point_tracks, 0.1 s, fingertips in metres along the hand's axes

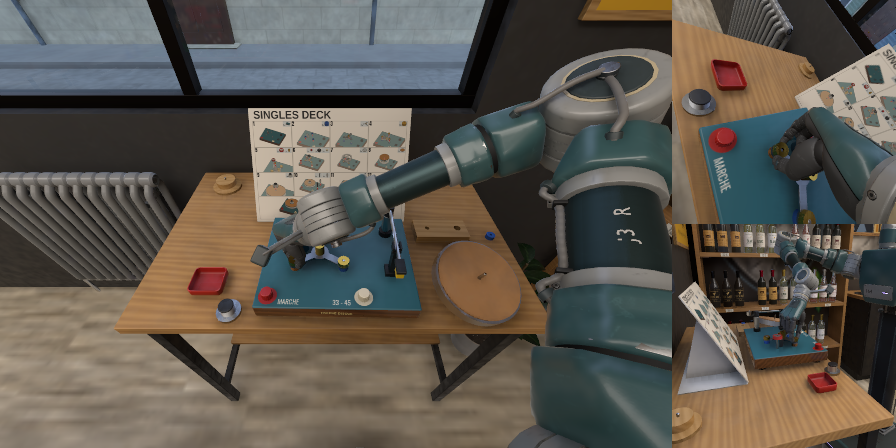R -91 75 574, 1 70 72, -64 -55 54, 10, tips 15 30 124, 15 65 125, 7 45 62, -10 43 56, -22 41 51. Base. Camera 1345, 0 -70 -71
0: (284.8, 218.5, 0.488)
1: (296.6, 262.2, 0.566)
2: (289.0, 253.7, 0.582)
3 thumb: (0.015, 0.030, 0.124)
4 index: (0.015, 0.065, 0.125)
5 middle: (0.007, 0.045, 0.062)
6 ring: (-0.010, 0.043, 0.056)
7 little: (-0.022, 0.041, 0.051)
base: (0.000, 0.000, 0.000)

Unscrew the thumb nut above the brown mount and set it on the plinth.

0: (285.3, 218.6, 0.488)
1: (295.7, 260.9, 0.569)
2: (290.5, 255.2, 0.580)
3 thumb: (0.014, 0.041, 0.120)
4 index: (0.017, 0.050, 0.121)
5 middle: (0.007, 0.044, 0.063)
6 ring: (-0.010, 0.042, 0.056)
7 little: (-0.021, 0.041, 0.051)
